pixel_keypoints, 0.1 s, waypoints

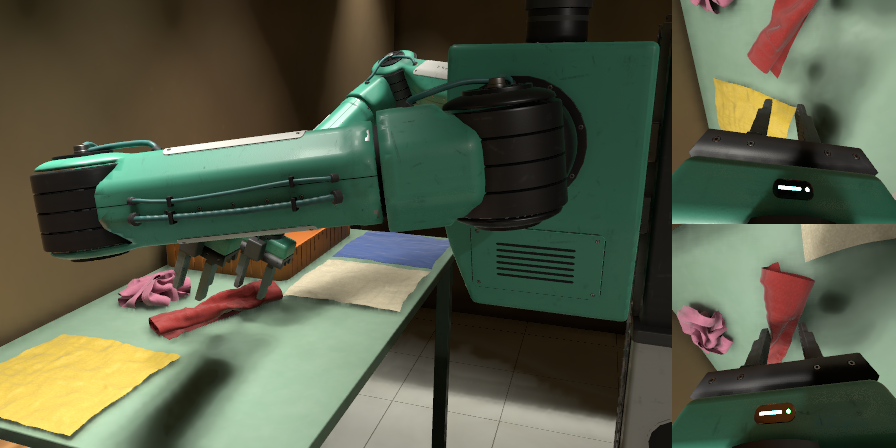R -166 122 1275, -31 88 36, 88 41 -25, 42. L -242 104 1087, -32 88 36, 87 42 -25, 35. Base. Camera 489, -1 -97 -26

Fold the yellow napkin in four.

R428497492398568492425589492 L357502481353609482326587482 B500500500
